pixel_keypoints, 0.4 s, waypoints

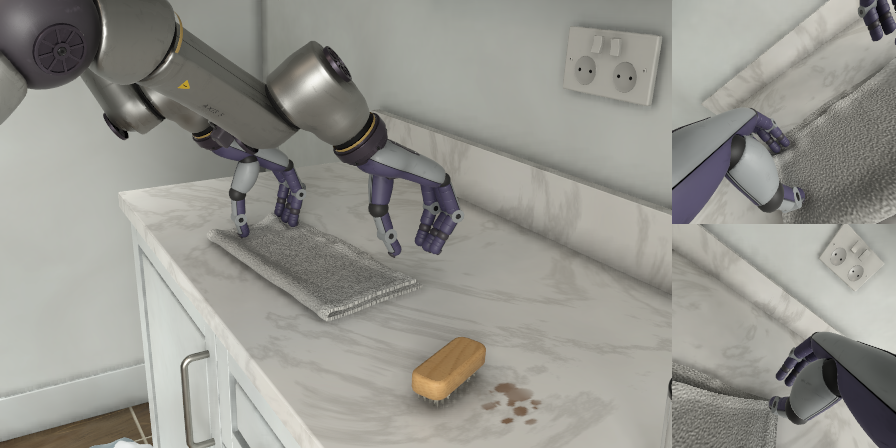R 93 22 897, 7 92 38, 92 -21 32, 25, tips 17 31 137, 24 71 138, 6 72 138, -14 72 134. L -102 -4 1058, 2 93 36, -80 23 -55, 63, tips 16 -11 137, 26 -90 138, 5 -91 137, -15 -91 134. Camera 391, 1 -94 -35

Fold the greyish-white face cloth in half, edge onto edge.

R569388500554531499589517501t500500500i500500500m500500500r500500500 L430379502404508497463485507t500510500i501492500m500491501r500494500
